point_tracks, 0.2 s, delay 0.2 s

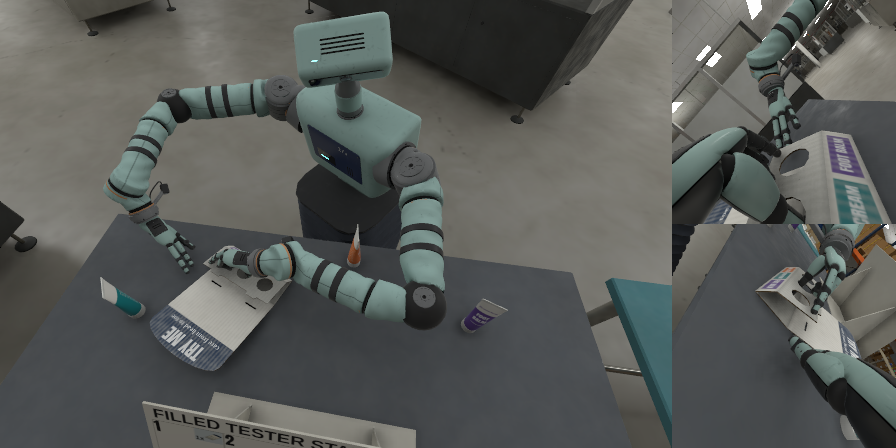R -440 74 825, -15 64 75, 73 59 -36, 24, tips 47 87 63, 22 119 83, 4 129 87. L -266 111 771, -44 46 77, 88 39 27, 60, tips 12 11 103, 12 -88 104, 5 -36 62. Base. Camera 735, 3 -57 -82
0: (159.6, 221.9, 0.735)
1: (168.0, 245.4, 0.833)
2: (176.8, 255.5, 0.817)
3: (0.047, 0.087, 0.063)
4: (0.022, 0.119, 0.083)
5: (0.004, 0.129, 0.087)
10: (239.1, 248.4, 0.679)
11: (244.9, 272.6, 0.782)
12: (214.0, 261.5, 0.760)
13: (0.012, 0.011, 0.103)
14: (0.012, -0.088, 0.104)
15: (0.005, -0.036, 0.062)
base: (0.000, 0.000, 0.000)

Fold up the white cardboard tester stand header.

0: (148.4, 243.0, 0.713)
1: (159.4, 265.3, 0.811)
2: (167.6, 275.7, 0.795)
3: (0.048, 0.087, 0.063)
5: (0.003, 0.130, 0.085)
10: (240.0, 250.2, 0.683)
11: (244.9, 273.6, 0.787)
12: (214.5, 262.7, 0.764)
13: (0.015, 0.011, 0.103)
14: (0.013, -0.086, 0.105)
15: (0.005, -0.036, 0.063)
